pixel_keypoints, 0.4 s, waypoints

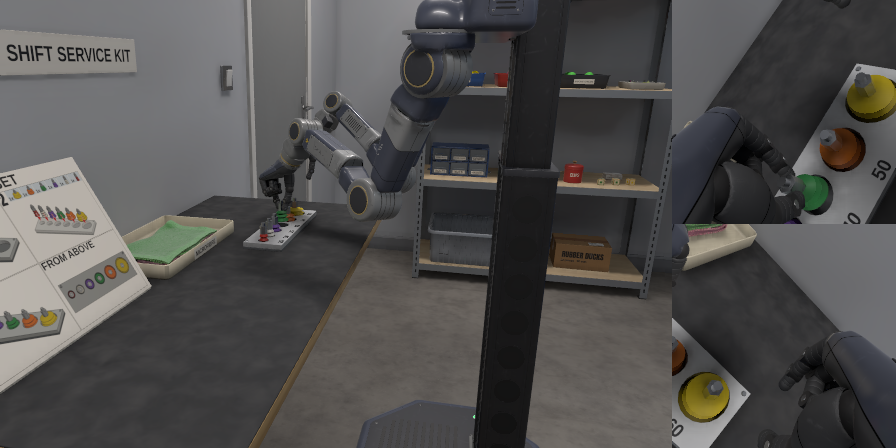R -111 -147 1638, -1 96 29, -100 -1 0, 24, tips 15 19 124, 16 74 125, 6 43 74, -10 40 66, -22 39 60. L -151 -53 1484, -1 96 28, 75 19 -64, 4, tips 16 -32 124, 16 -57 125, 7 -46 63, -10 -42 56, -22 -42 50. Base. Camera 448, 1 -96 -28

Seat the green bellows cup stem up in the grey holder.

R462366500469426500457426500t500501500m500500500r500501499l500500500 L443408500446473502442472499t501486496i502513495m500501501r500501501l501501501 B500500500
